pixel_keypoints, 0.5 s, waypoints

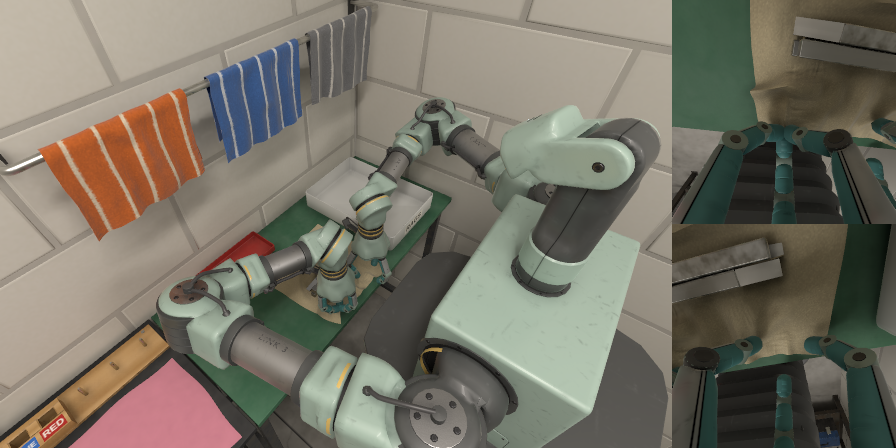R 92 125 954, 7 72 69, 98 -16 8, 52, tips 0 -35 147, 29 17 147, -29 17 147. L 9 203 882, 9 69 72, 0 -72 70, 0, tips 0 8 143, 6 -3 143, -4 -2 143. Base. Camera 1625, -3 -70 -72

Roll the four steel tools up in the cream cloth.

R535526492515580489554567497t500484500i515509500m485509500 L493586488501609507501638484t500477483i470517471m529517471 B500500500
